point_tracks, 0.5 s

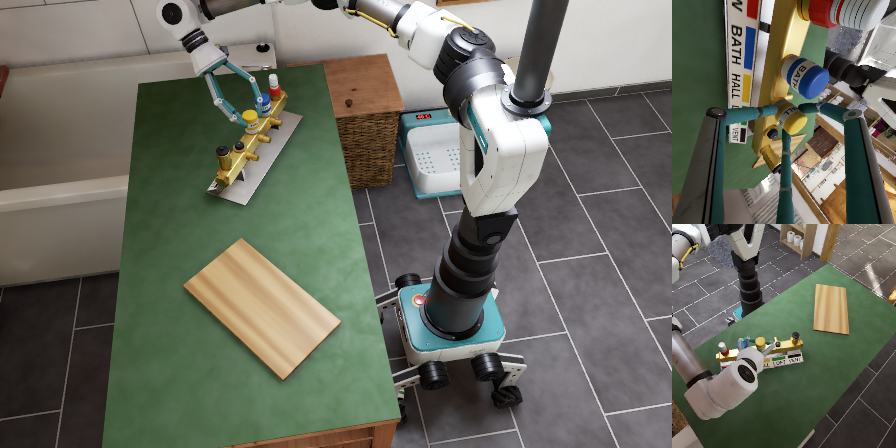R -220 -259 1323, 53 80 29, 52 -3 -85, 36, tips 0 -18 197, 22 18 199, -21 17 199. Base. Camera 1891, -1 -59 -81
0: (218.7, 77.0, 1.288)
1: (242.8, 121.6, 1.347)
2: (251.3, 117.0, 1.298)
3: (0.000, -0.018, 0.197)
4: (0.022, 0.018, 0.199)
5: (-0.021, 0.017, 0.199)
base: (0.000, 0.000, 0.000)

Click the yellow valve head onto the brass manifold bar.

0: (218.1, 72.0, 1.274)
1: (241.9, 117.5, 1.337)
2: (251.8, 112.2, 1.281)
3: (0.000, -0.024, 0.197)
4: (0.025, 0.020, 0.199)
5: (-0.026, 0.019, 0.199)
